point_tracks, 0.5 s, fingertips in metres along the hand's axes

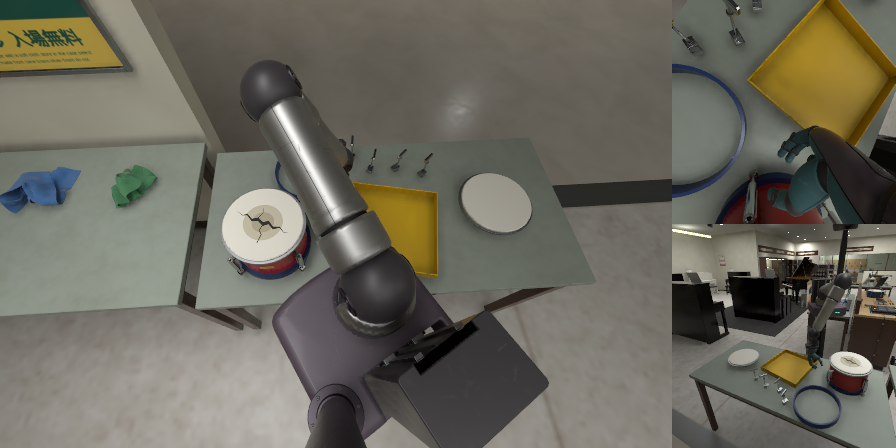R -46 -91 1025, -68 26 69, 73 38 57, 43, tips 15 18 124, 24 76 126, 6 76 125, -10 40 66, -21 39 60. Base. Head -33 63. Camera 1020, 0 -45 -90
0: (346.1, 184.6, 0.943)
1: (314.8, 192.7, 1.007)
2: (328.5, 200.6, 1.043)
3 thumb: (0.015, 0.018, 0.124)
4 index: (0.024, 0.076, 0.126)
5 middle: (0.006, 0.076, 0.125)
6 ring: (-0.010, 0.040, 0.066)
7 little: (-0.021, 0.039, 0.060)
base: (0.000, 0.000, 0.000)
head: (-0.572, 1.107)

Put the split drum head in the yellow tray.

0: (340.7, 182.4, 0.930)
1: (307.0, 201.1, 0.950)
2: (318.6, 205.5, 1.003)
3 thumb: (0.015, 0.017, 0.124)
7 little: (-0.021, 0.039, 0.059)
